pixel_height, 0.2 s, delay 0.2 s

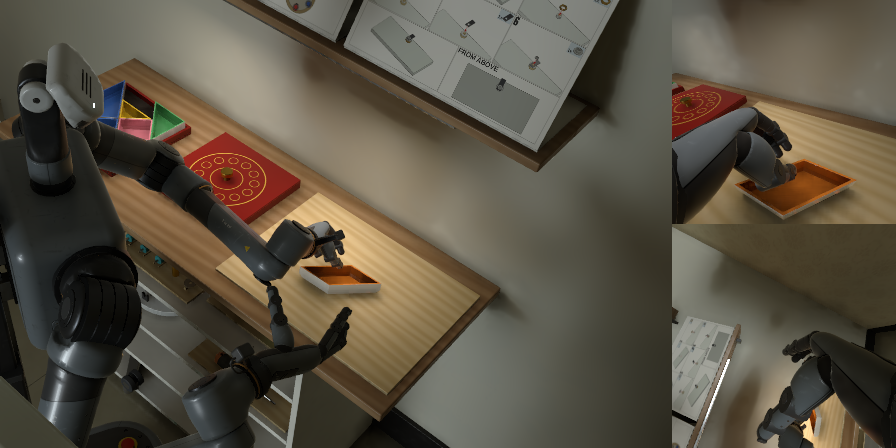R 74 993 835, 11 -13 99, 95 31 -7, 96, tips 17 -13 122, 29 106 123, 6 107 125, -18 107 121. L 159 1327 1264, 55 83 4, 10 -2 -99, 19, tips 17 -29 123, 25 -65 125, 6 -65 124, -13 -41 67. Base. Camera 1399, 8 69 71, 99 -12 0

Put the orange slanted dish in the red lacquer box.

R307305406 L334264045500497501501t500500500i500499500m500500501r500500500 B500500500
